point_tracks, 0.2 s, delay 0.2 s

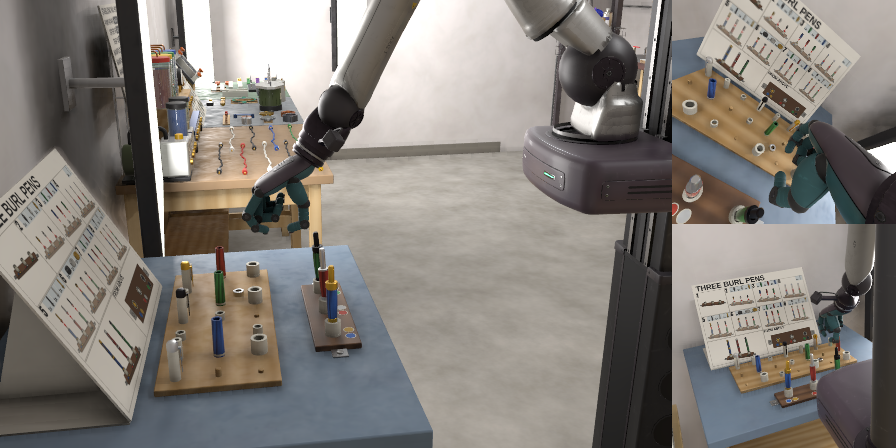R -97 18 1189, 2 96 27, -99 6 -13, 17, tips 17 24 107, 17 69 108, 7 44 74, -10 40 66, -21 39 60. Base. Camera 514, -1 -95 -32
0: (274.3, 163.8, 1.157)
1: (288.3, 233.3, 1.191)
2: (266.3, 234.6, 1.186)
3: (0.017, 0.024, 0.107)
4: (0.017, 0.069, 0.108)
5: (0.007, 0.044, 0.074)
6: (-0.010, 0.040, 0.066)
7: (-0.021, 0.039, 0.060)
base: (0.000, 0.000, 0.000)

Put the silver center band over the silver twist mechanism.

0: (234.2, 208.6, 1.178)
1: (249.1, 275.9, 1.211)
2: (227.5, 277.3, 1.206)
3: (0.017, 0.025, 0.107)
4: (0.018, 0.069, 0.108)
